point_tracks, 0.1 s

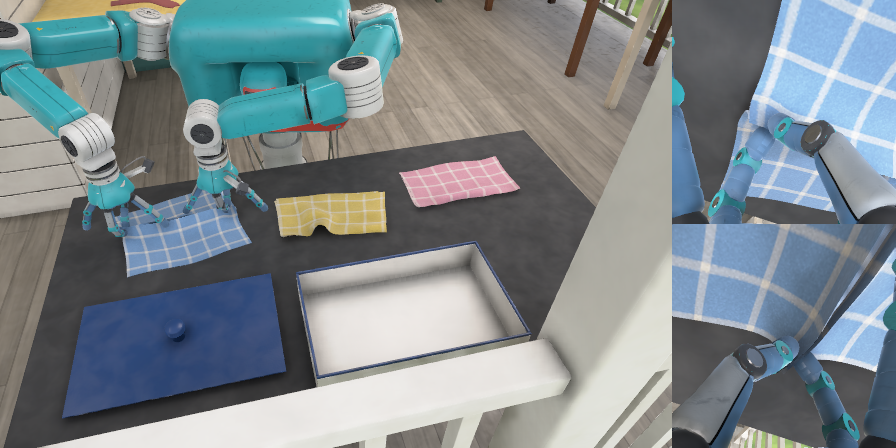R -438 3 1011, 3 74 67, 1 67 -74, 1, tips 0 4 122, 82 0 119, 0 18 122, -80 0 119. L -237 -31 1039, 3 72 69, 1 69 -72, 0, tips 0 -5 121, 83 0 119, 0 -18 121, -84 0 118. Base. Camera 719, -3 -73 -69
0: (104.6, 178.2, 0.931)
1: (126.4, 221.1, 1.019)
2: (123.3, 227.9, 1.003)
3: (0.000, 0.004, 0.122)
4: (0.082, 0.000, 0.119)
5: (0.000, 0.018, 0.122)
6: (-0.080, 0.000, 0.119)
10: (213.3, 163.5, 0.956)
11: (223.9, 211.8, 1.032)
12: (225.3, 205.5, 1.046)
13: (0.000, -0.005, 0.121)
14: (0.083, 0.000, 0.119)
15: (0.000, -0.018, 0.121)
16: (-0.084, 0.000, 0.118)
base: (0.000, 0.000, 0.000)

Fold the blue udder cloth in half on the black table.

0: (101.0, 167.9, 0.922)
1: (123.4, 211.8, 1.011)
2: (120.6, 218.2, 0.996)
3: (0.000, 0.016, 0.114)
4: (0.080, 0.000, 0.120)
5: (0.000, 0.001, 0.113)
6: (-0.077, 0.000, 0.121)
10: (211.5, 157.3, 0.938)
11: (222.5, 206.9, 1.014)
12: (223.8, 200.6, 1.028)
13: (0.000, -0.015, 0.114)
14: (0.081, 0.000, 0.120)
15: (0.000, -0.003, 0.114)
16: (-0.085, 0.000, 0.118)
